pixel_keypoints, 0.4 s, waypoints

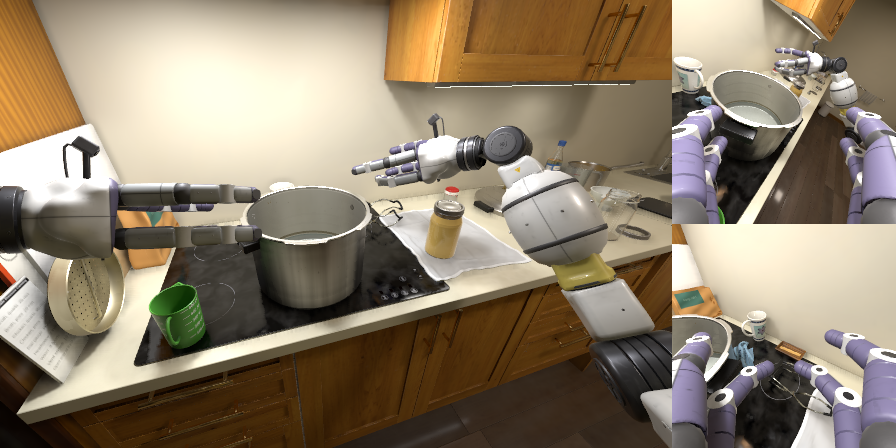R 154 -182 850, -70 -3 71, 65 -44 63, 187, tips 29 -132 230, 29 81 235, -29 31 235, -29 -31 235. L -212 -12 494, 76 -3 65, 65 -2 -76, 202, tips 29 117 235, 29 -117 234, -29 -117 234, -29 117 234. Camera 1445, 0 -87 -49

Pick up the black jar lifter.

R569407599522429604554404583i500499500m500500501r500500501 L305490500407484498368492500
